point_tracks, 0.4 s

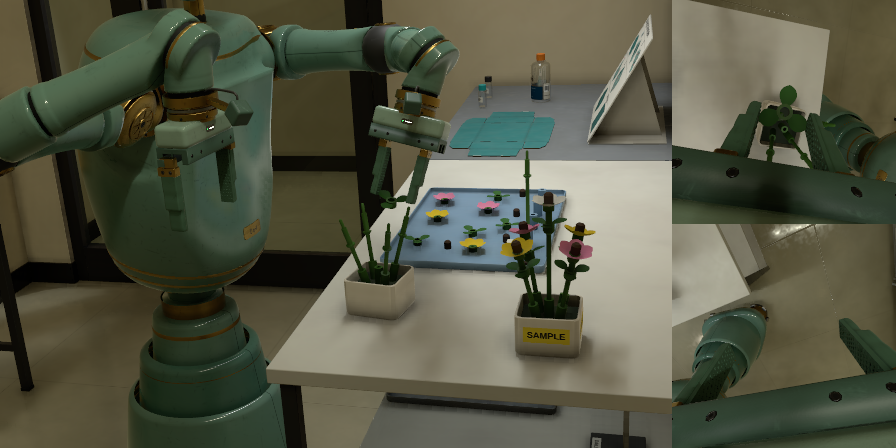R -172 -23 1246, 8 94 33, -42 33 -85, 110. L 89 -50 1453, -24 97 9, -90 -26 34, 48. Base. Camera 1457, -8 -94 -33
0: (192.0, 116.0, 1.207)
1: (229.1, 190.8, 1.301)
2: (175.5, 221.9, 1.191)
10: (413.0, 113.6, 1.442)
11: (373.0, 184.9, 1.464)
12: (414.0, 195.9, 1.441)
base: (0.000, 0.000, 0.000)

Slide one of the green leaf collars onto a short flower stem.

0: (191.5, 116.2, 1.207)
1: (228.7, 191.0, 1.301)
2: (175.1, 222.1, 1.191)
10: (412.3, 124.8, 1.453)
11: (375.6, 196.2, 1.475)
12: (410.1, 205.6, 1.455)
